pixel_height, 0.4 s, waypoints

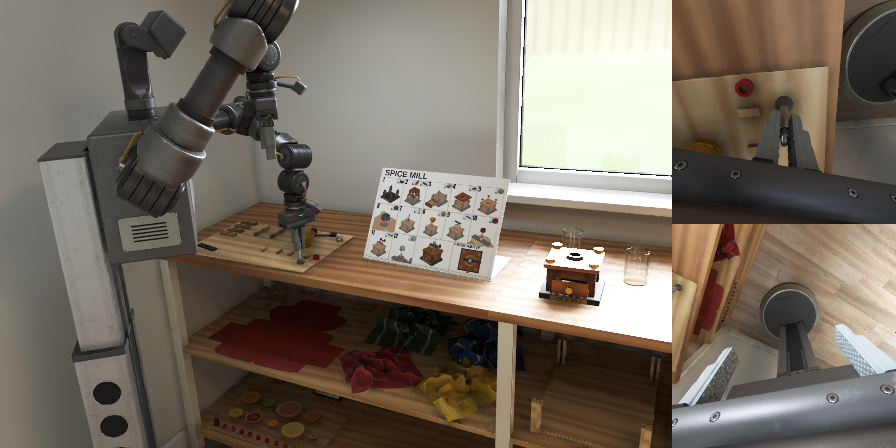R -174 288 1396, 0 100 0, 21 0 -98, 110. L -160 689 1812, 0 100 0, -74 0 -67, 10. Base. Camera 755, -2 33 95, 100 6 0

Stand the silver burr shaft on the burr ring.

R267148467 L311204195500508500490 B500500500
